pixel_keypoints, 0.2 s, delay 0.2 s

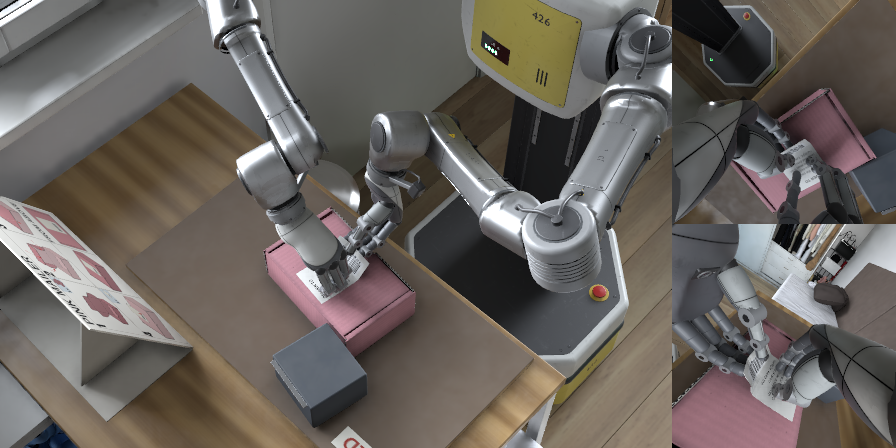R -12 82 1762, 9 54 84, 64 61 -46, 19, tips 16 33 135, 25 68 135, 7 68 135, -12 69 131. L 31 43 1768, -63 76 18, -47 -18 -87, 6, tips 17 -41 134, 25 -63 136, 7 -64 135, -11 -58 132. Base. Camera 1591, -4 -57 -82

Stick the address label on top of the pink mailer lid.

R485517502484560503500584501t500499499i500500500m500501501r500500500 L561457500512533497523539503t499506501i500494499m499493500r500490500 B500500500
